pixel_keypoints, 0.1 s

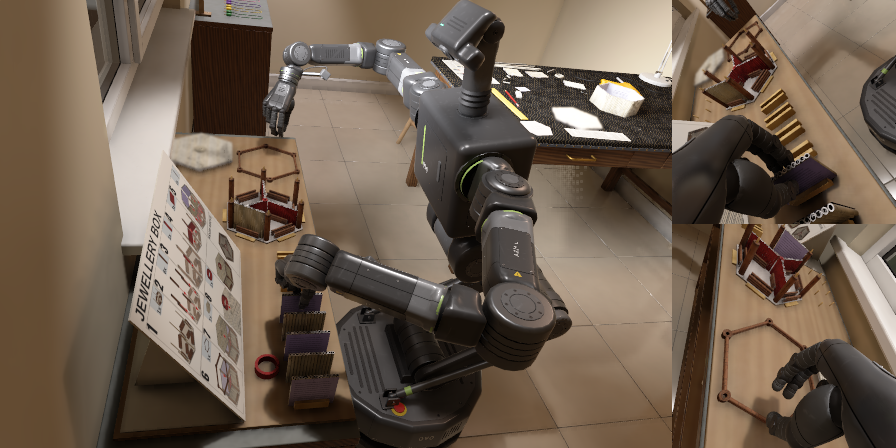R -164 -282 1463, -14 78 61, -34 54 -77, 21, tips 15 29 124, 24 65 125, 6 65 125, -10 41 66, -21 39 60. L -67 148 953, -14 78 60, 18 62 -76, 3, tips 15 -38 124, 24 -56 125, 7 -55 125, -10 -40 63, -21 -39 57. Base. Camera 775, 14 -78 -61

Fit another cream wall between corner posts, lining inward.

R448303500449354502441364498t500499500i500500500m500500500r500500499l500500500 L472534490466608493465599488t501493498i499503499m500503499r500500497l500499499 B500500500
